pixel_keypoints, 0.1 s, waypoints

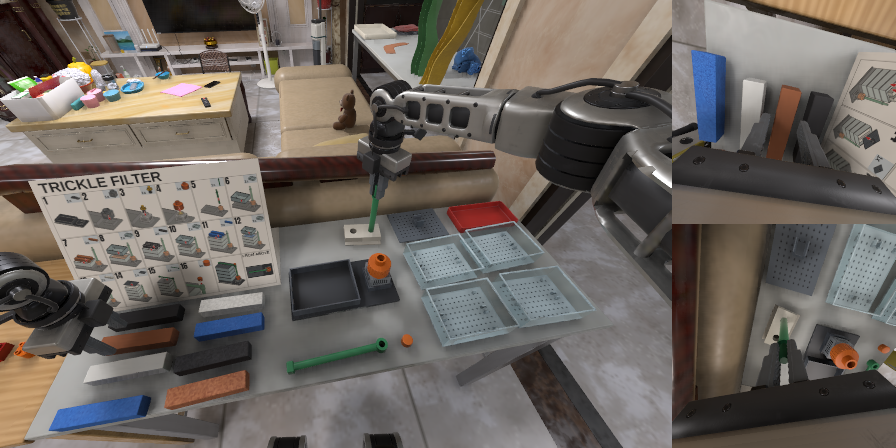R 99 -78 600, 0 68 74, 63 57 -52, 11. L -426 215 475, 0 68 74, -15 -73 67, 39. Base. Camera 1314, 0 -68 -74

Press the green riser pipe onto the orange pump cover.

R547381495537445492543452501 L226625500 B499500500
